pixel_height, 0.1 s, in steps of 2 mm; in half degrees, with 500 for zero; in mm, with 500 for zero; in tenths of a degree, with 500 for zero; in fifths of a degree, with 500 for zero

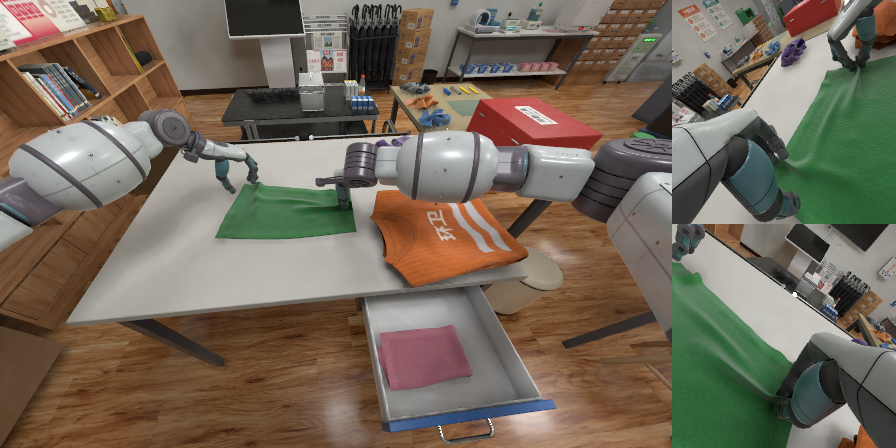R 24 519 550, 0 100 0, -13 0 99, 0, tips 19 44 154, 25 65 155, 6 64 154. L -315 474 597, 0 100 0, -68 0 -73, 52, tips 22 -22 153, 30 -94 155, 6 -95 154. Base. Head -6 49. Camera 1348, 0 75 66, 100 0 0

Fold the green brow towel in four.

R342202414500500500500t505530488i503479491m500493496 L238185437500484500499t500500500i500500500m500500500 B500500500 E500500
